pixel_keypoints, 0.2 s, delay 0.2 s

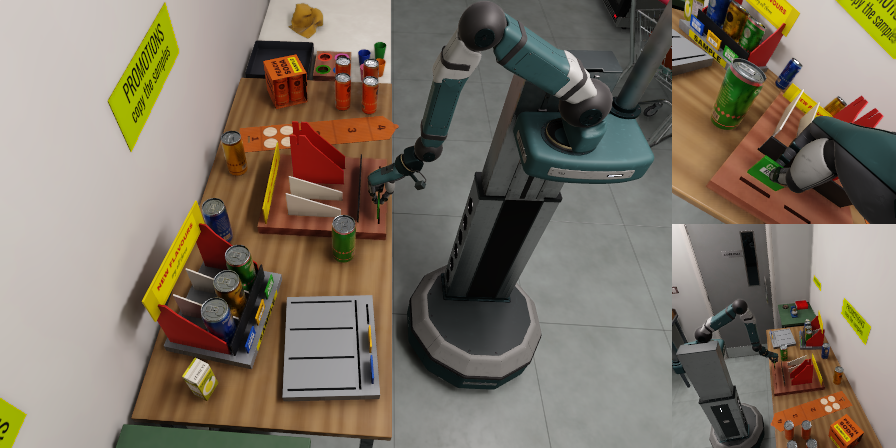R 128 -72 1467, -3 67 74, -99 -14 8, 0, tips 15 38 124, 16 53 126, 7 45 64. Base. Camera 2110, -1 -62 -78

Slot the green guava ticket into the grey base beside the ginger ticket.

R540407487541455486531452487t501506498i501493498m500500500 B500500500
